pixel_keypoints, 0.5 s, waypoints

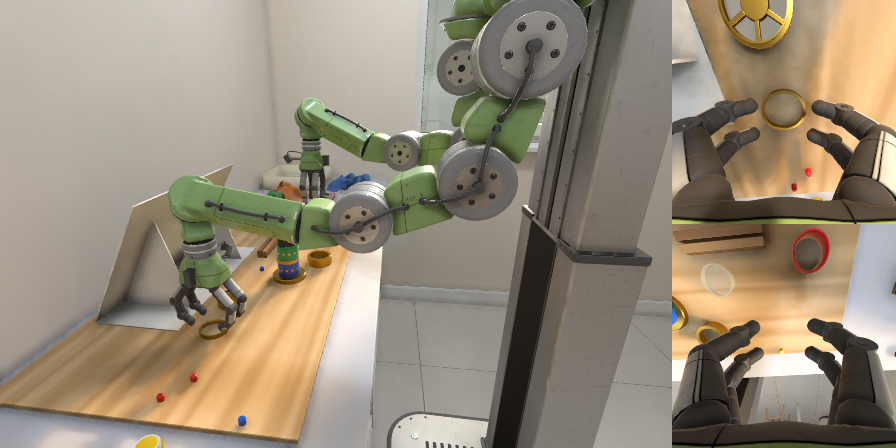R -70 -83 1141, 2 94 34, 20 -34 92, 52, tips 18 -34 146, 18 34 147, -18 34 147, -18 -34 147. L -248 195 727, 2 94 34, 95 8 -29, 55, tips 18 36 135, 18 -35 135, -18 -36 135, -18 35 135. Base. Camera 1260, -2 -94 -34

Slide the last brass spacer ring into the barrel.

R475403500474463504480456496t500500500i500500500m500500500r500500500 L370579512392661514365654509t500495495i500505495m500506495r500495495 B500500500
